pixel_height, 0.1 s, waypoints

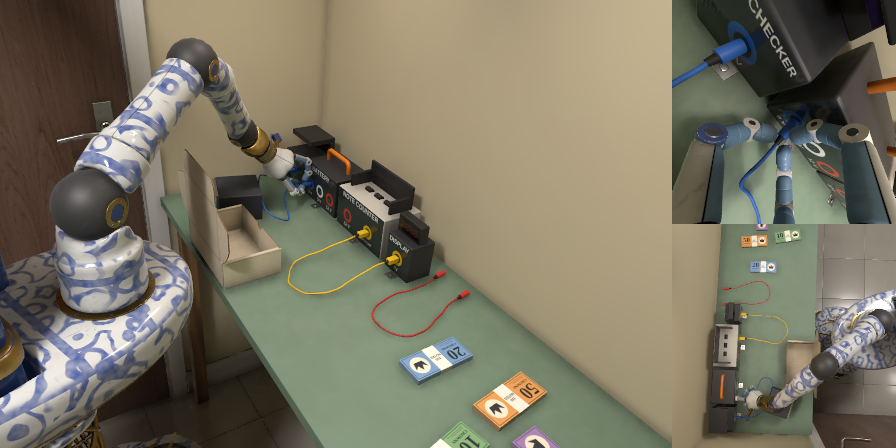R -48 698 1339, 60 72 35, 74 -33 -59, 17, tips 0 -17 132, 13 8 132, -15 9 133. Base. Camera 745, 3 52 85, 100 -6 0

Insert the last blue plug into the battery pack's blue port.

R301182053500500500510t500497500i510505503m497501500 B500500500
